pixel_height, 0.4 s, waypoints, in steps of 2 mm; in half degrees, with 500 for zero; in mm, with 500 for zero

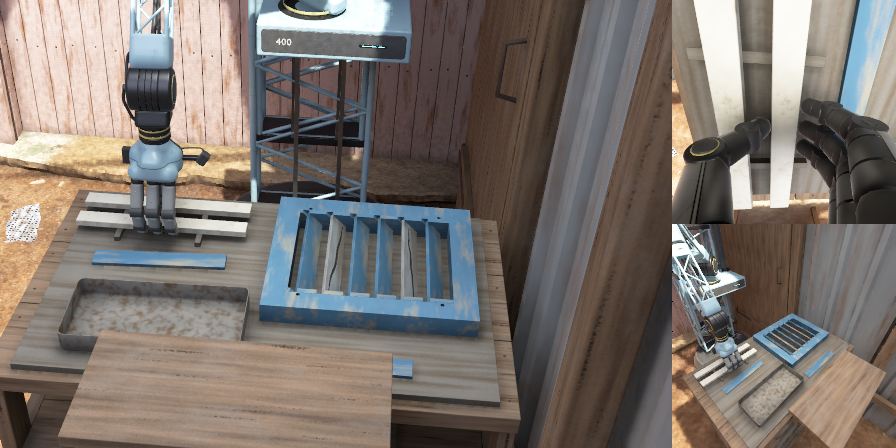R -304 1077 1478, 0 100 -6, -6 -6 -100, 34, tips 0 -29 175, 30 29 178, 0 28 178, -30 28 178. Camera 1866, 2 59 81, 100 -4 0

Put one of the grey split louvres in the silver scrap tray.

R160213398500500500506t500497500i500503500m500503500r500503500
